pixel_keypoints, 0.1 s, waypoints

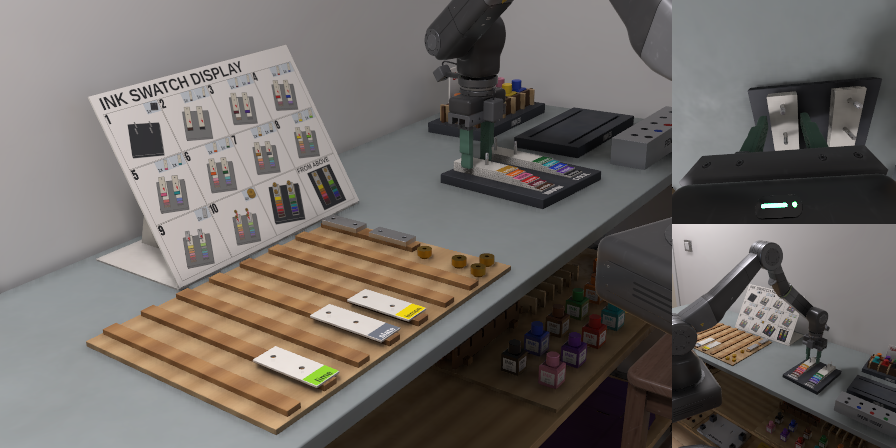R 257 -121 1669, 4 93 37, 70 -29 65, 47. Base. Camera 566, -4 -93 -37

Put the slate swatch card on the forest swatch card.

R640276491628380491649367491 B500499500
